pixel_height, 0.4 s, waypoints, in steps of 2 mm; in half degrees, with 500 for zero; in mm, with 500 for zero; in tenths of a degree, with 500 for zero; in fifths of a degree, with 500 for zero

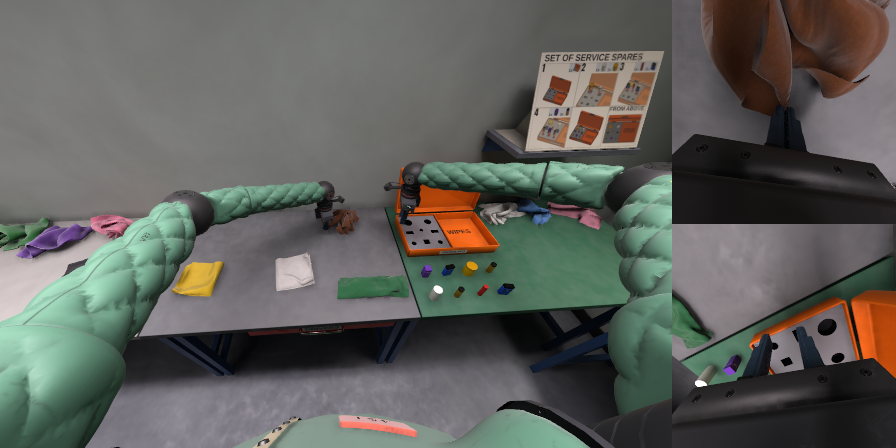R 276 638 684, 0 100 0, 17 0 98, 35. L -51 764 756, 0 100 0, 29 0 -96, 3. Base. Head -5 44. Camera 1579, 0 70 71, 100 0 0

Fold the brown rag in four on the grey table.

R401217471 L319225421500500500498 B500500500 E499500
